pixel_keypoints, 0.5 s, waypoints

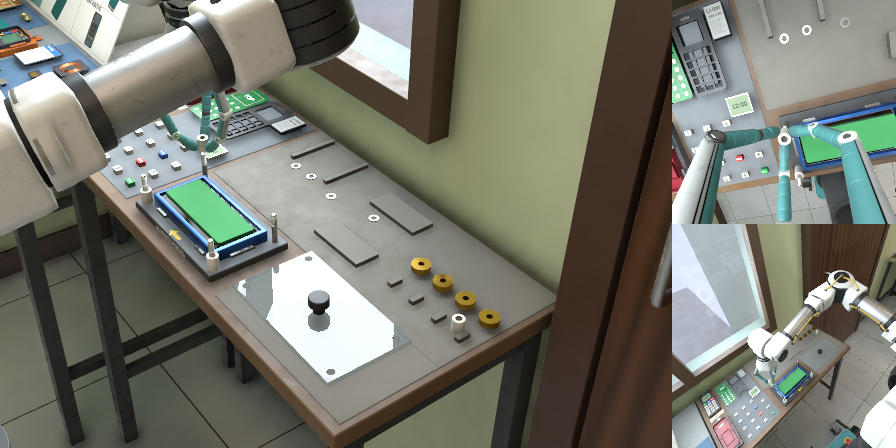R -201 -124 1353, 0 76 65, -15 65 -75, 13, tips 0 -12 199, 12 7 199, -10 7 199. Base. Camera 782, 1 -81 -59

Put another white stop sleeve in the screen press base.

R358276503368373499364385506t500503499i494497498m505497499 B500500500
